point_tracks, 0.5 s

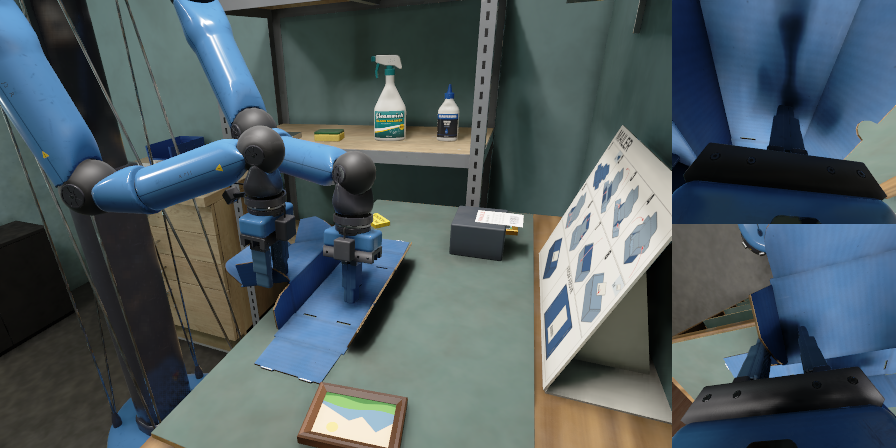R -113 88 731, 2 92 40, 44 -37 82, 40. L 29 130 752, -1 97 24, 89 11 -43, 0. Base. Camera 1320, -5 -92 -39
0: (265.9, 210.1, 0.683)
1: (262.1, 280.3, 0.706)
2: (280.8, 264.7, 0.755)
10: (352.0, 230.3, 0.723)
11: (355.6, 294.3, 0.747)
12: (345.8, 292.2, 0.756)
base: (0.000, 0.000, 0.000)

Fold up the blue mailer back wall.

0: (253.8, 200.8, 0.678)
1: (256.1, 272.8, 0.697)
2: (275.5, 257.4, 0.746)
10: (351.6, 235.5, 0.730)
11: (354.6, 298.7, 0.754)
12: (344.5, 296.5, 0.763)
